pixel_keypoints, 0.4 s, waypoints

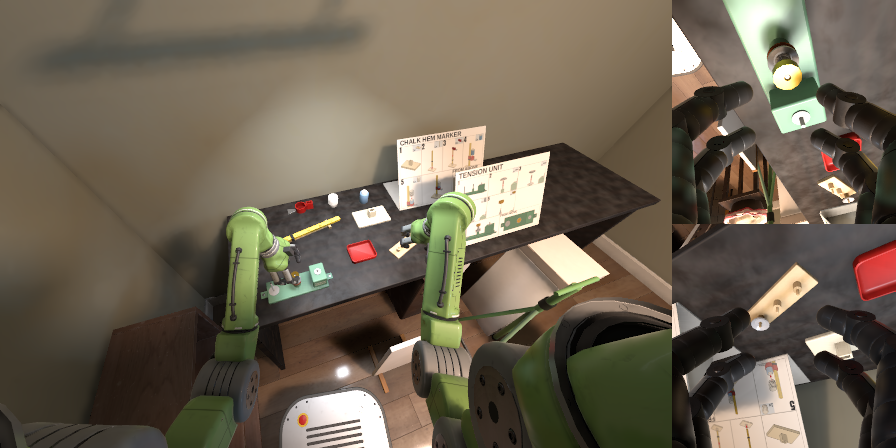R 251 53 737, 5 29 96, -99 -10 8, 44, tips 18 -30 147, 18 30 146, -18 30 146, -18 -30 146. L -136 138 731, 23 52 82, -1 -85 53, 42, tips 18 29 147, 18 -29 147, -18 -29 147, -18 29 147. Base. Head -8 50. Camera 785, 0 -64 -77

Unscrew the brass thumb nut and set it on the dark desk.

R593509500590526500569522500t500499500i500500500m500500500r500500500 L454531521464555506454575511i500500500m500500500r500500500 B500500500
